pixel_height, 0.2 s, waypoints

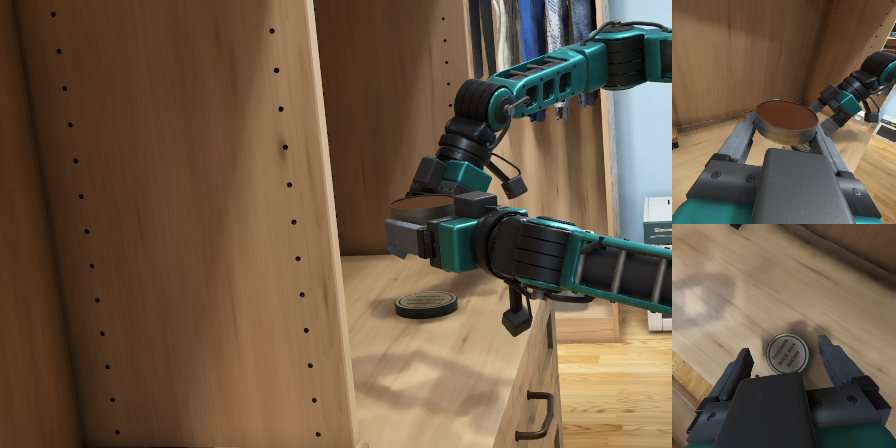R 73 340 1386, -49 83 -28, -49 0 87, 94. L 73 268 1216, -49 0 87, 87 0 49, 74. Camera 416, -2 21 98, 99 10 0

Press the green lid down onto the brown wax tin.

R420257069500500500500 L426225147500500500486
